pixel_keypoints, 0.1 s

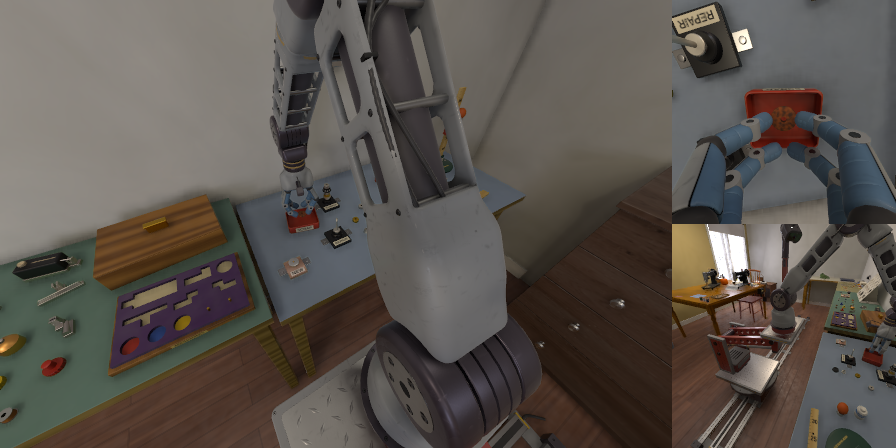R -113 -51 734, 0 71 71, -96 20 -20, 23, tips 18 -19 146, 18 19 146, -18 11 144, -18 -10 144. Base. Head -31 45. Camera 549, 0 -71 -71

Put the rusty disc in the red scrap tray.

R459431511469477508460480512t500505498i500491497m500500500r500500500 B500500500 E500499
